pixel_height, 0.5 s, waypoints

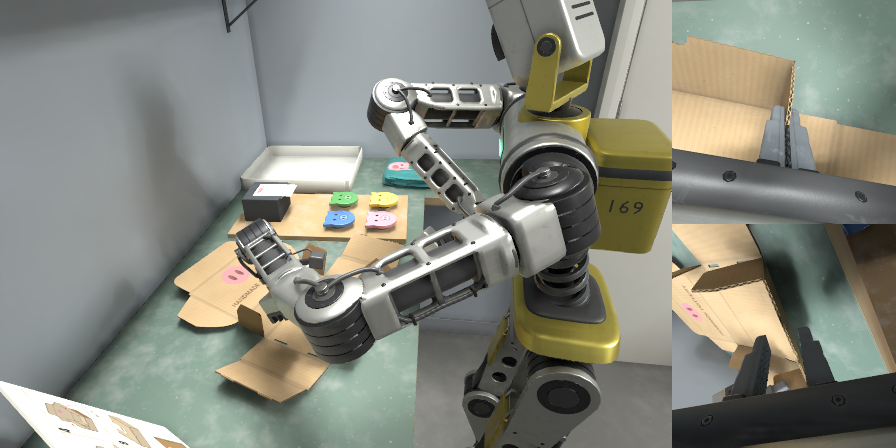R 101 560 714, -66 74 9, 63 62 -47, 29. L -65 577 602, 47 84 -28, -51 0 -86, 2. Base. Camera 643, -3 50 87, 100 6 0

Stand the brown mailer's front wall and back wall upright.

R403287080504492504500 L319335065500500499498 B500500500
